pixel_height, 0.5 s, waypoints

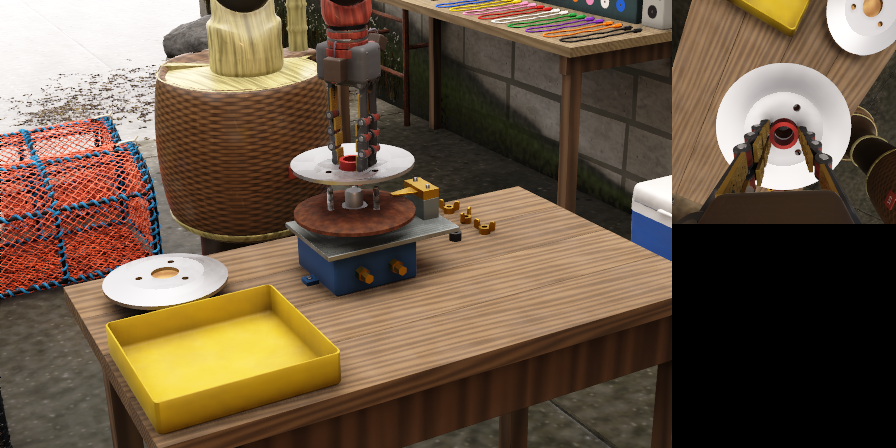R 4 519 1588, 0 100 0, -83 0 56, 41. Base. Camera 727, -2 37 93, 100 4 0

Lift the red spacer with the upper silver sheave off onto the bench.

R468137224499479500491 B500500500
